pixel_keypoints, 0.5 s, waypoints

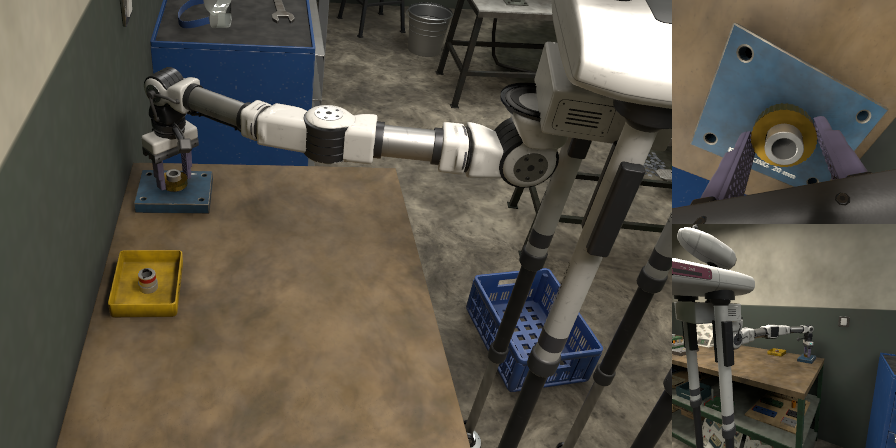R -359 -102 1501, -7 78 63, -70 41 -59, 57. Base. Camera 930, 8 -78 -62

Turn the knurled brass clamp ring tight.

R333361500353434484324428517 B500500500
